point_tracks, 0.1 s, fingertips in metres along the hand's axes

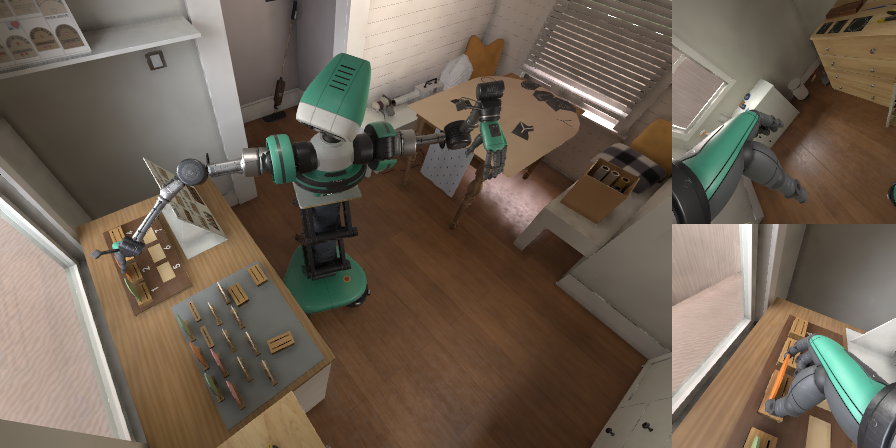R -852 154 1266, -35 74 58, -60 -65 47, 48, tips 15 4 125, 15 91 126, 6 44 67, -10 41 60, -21 40 54. L 462 -196 1045, -6 61 79, -29 -77 57, 96, tips 15 12 123, 21 -106 124, 4 -106 125, -13 -107 122, -28 -104 102. Base. Camera 1268, 6 -61 -79
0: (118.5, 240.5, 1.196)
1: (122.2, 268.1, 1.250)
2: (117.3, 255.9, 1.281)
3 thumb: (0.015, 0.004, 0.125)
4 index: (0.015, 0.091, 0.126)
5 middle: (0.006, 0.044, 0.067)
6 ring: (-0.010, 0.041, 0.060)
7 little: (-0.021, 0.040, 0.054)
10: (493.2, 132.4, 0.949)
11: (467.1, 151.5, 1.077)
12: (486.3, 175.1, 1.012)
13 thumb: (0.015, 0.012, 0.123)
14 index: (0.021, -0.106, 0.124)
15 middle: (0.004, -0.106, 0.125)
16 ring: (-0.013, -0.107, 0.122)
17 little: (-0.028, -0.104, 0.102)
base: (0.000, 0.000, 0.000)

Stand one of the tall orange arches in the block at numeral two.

0: (118.6, 240.4, 1.197)
1: (121.7, 266.7, 1.253)
2: (117.8, 257.0, 1.278)
3 thumb: (0.015, 0.009, 0.125)
4 index: (0.015, 0.086, 0.126)
6 ring: (-0.010, 0.041, 0.059)
10: (493.3, 132.4, 0.950)
11: (467.2, 151.5, 1.078)
12: (486.4, 175.2, 1.012)
